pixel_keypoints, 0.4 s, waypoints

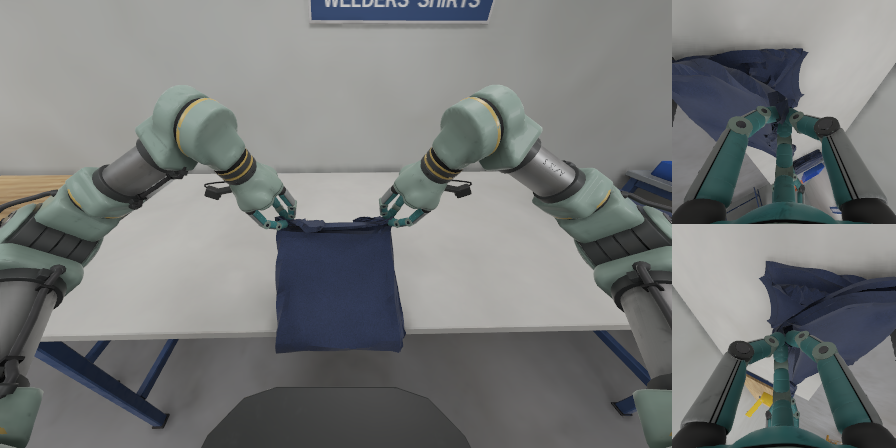R 121 -18 494, -29 47 84, -45 70 -55, 0, tips 0 -7 148, 8 6 150, -7 -1 147. L -111 -15 490, 29 47 83, -46 -69 55, 0, tips 0 7 147, 10 -6 149, -5 -2 147. Base. Head 0 36. Camera 497, 0 -81 -59

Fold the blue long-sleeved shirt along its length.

R574440610552483596546501569t500521486i469481476m527489481 L428442609449485595456503570t500479486i471518478m526513479 B500500500 E500500
